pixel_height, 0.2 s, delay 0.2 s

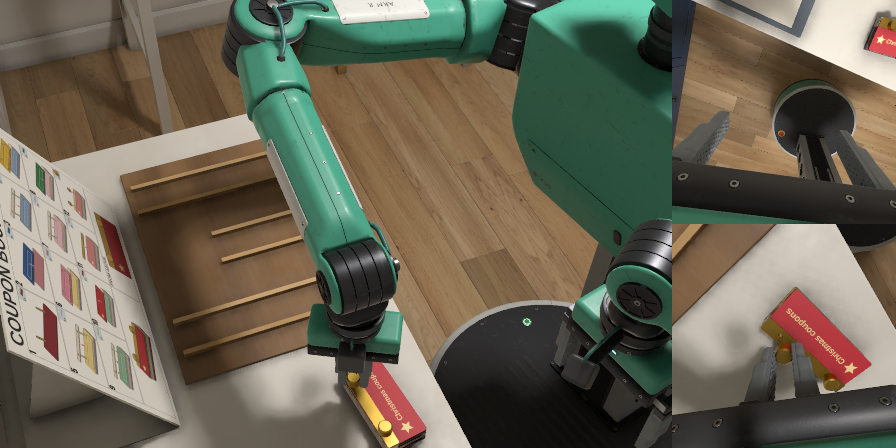R 22 1001 625, 0 100 1, 99 0 -13, 17. L 281 826 492, 0 100 0, -55 0 84, 110. Base. Camera 1059, 0 75 66, 100 0 0

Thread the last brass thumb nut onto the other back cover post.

R352373058500500500491 L604393233 B500500500
